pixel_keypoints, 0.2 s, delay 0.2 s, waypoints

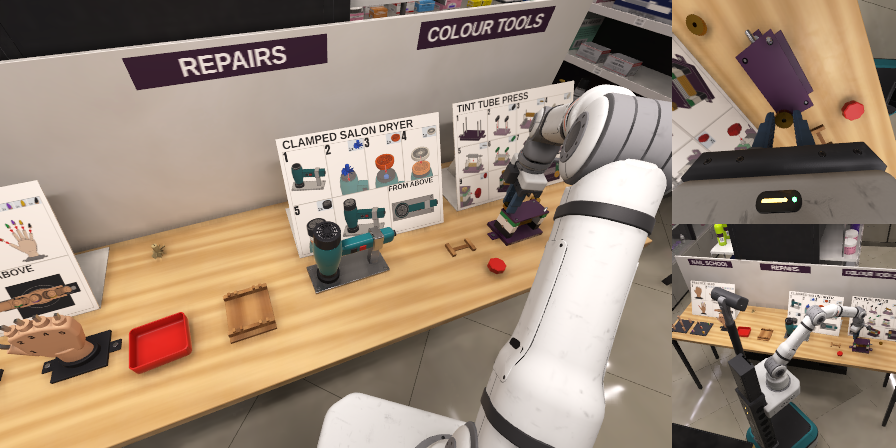R 452 -52 823, 1 68 73, -13 73 -67, 26. Base. Camera 669, 0 -68 -74

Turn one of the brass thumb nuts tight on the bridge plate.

R692413501677466489666473512 B500500500
